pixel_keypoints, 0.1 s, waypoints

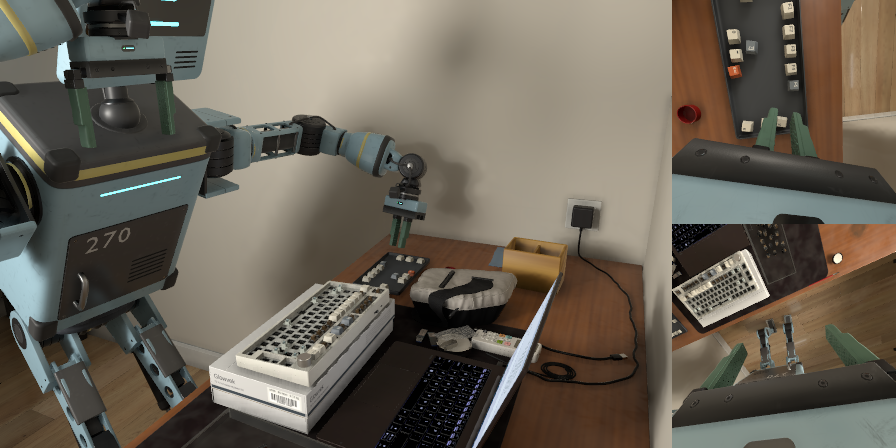R -278 -125 735, 3 95 31, -61 26 -75, 110. L 168 50 1478, -19 98 9, -70 -20 69, 19. Base. Camera 1319, -2 -95 -31

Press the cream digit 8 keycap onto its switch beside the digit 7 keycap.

R281222499335352500249371500 L569469507555531505567535507 B500499500
